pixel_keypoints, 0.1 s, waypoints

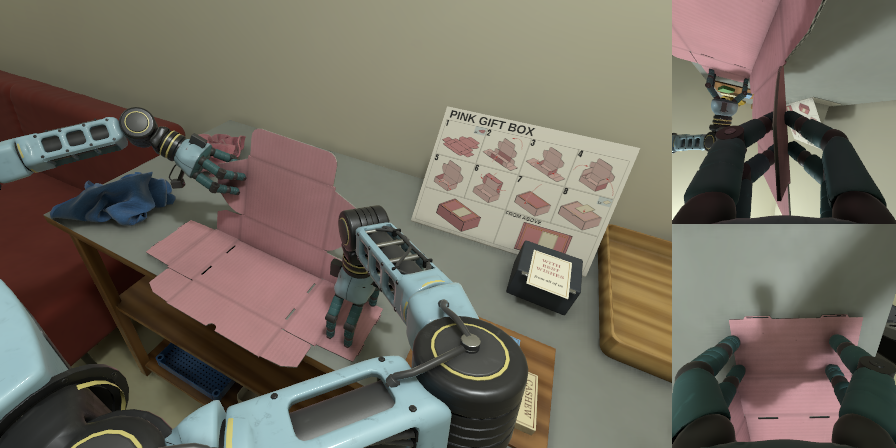R 33 179 734, -5 78 62, -49 53 -70, 93, tips 18 -54 131, 19 55 131, -19 56 131, -19 -53 131. L -214 -92 819, 85 48 22, 8 -52 85, 0, tips 19 6 131, 19 -8 131, -19 -4 129, -19 10 129. Base. Camera 614, 5 -78 -63

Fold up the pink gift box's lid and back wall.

R521576507528612503503668510t500500500i500497500m500495501r500500501 L336401455384459452378467457t500486493i500519489m500511495r500487494 B500500500
